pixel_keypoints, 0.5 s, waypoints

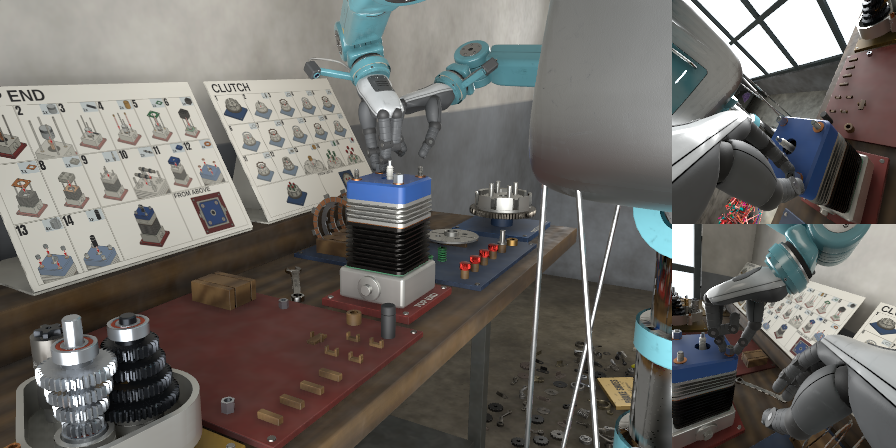R 134 -132 1097, -13 95 -27, -98 -16 -9, 21, tips 15 29 125, 21 65 125, 4 65 125. L 70 -96 987, 2 97 23, -41 -20 89, 1, tips 17 -35 124, 16 -58 125, 6 -45 62. Base. Camera 340, -1 -97 -23

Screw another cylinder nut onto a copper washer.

R581294500585389500566383500t501501500i500500500m500500500 L542291500539406498544408502t499485495i503515494m500500500 B500500500
